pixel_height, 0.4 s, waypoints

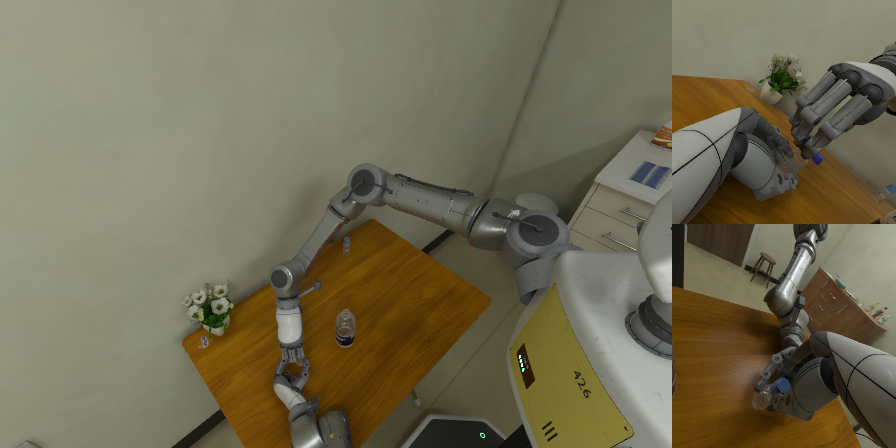R -112 935 484, 1 100 -1, 7 -1 -100, 16, tips 16 34 134, 25 66 136, 6 64 135, -11 60 131. L -114 985 478, 26 25 93, 96 0 -27, 21, tips 15 -29 135, 26 -66 136, 8 -66 136, -12 -47 60. Camera 1017, 0 67 74, 100 0 0

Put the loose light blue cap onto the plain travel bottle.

R297349078499500499485t497515495i498488496m500496499 L297359031500500500485t503474492i497514495m499513494r500501500
